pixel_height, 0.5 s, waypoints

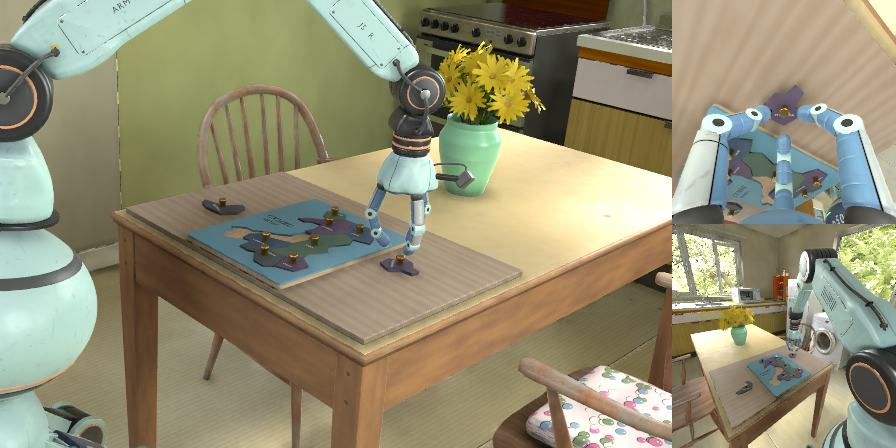R 140 538 1297, 0 100 0, -65 0 -76, 36, tips 0 -26 147, 23 13 147, -23 13 147. Base. Camera 598, 2 37 93, 100 -6 0

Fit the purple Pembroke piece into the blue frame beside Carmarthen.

R400246050500500500493t500507500i495497500m505497500 B500500500
